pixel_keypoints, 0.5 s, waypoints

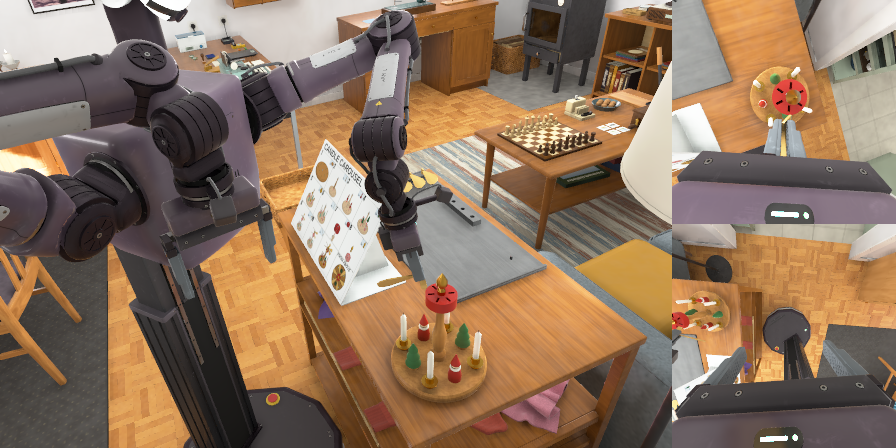R -146 63 650, 9 82 57, -85 36 -39, 110. L 158 93 915, 34 82 46, -2 50 -87, 7. Base. Camera 1651, -9 -82 -57

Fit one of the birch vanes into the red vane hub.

R373456500 L567496501585576504584567498 B500500500
